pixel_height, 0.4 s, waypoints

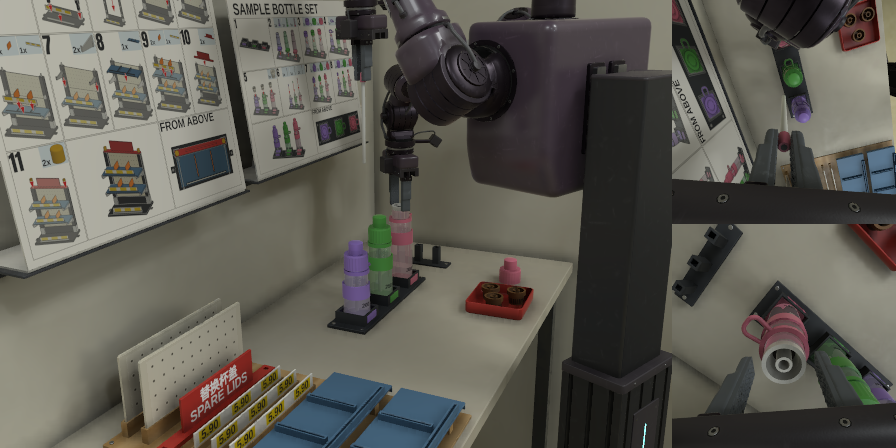R 140 424 1614, 0 100 0, 31 0 -95, 57. L 53 116 1511, 1 100 2, 66 0 -75, 11. Base. Camera 632, -1 28 96, 100 3 0

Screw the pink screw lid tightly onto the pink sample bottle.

R400194227500500500505 L362074516500500500498 B500500500
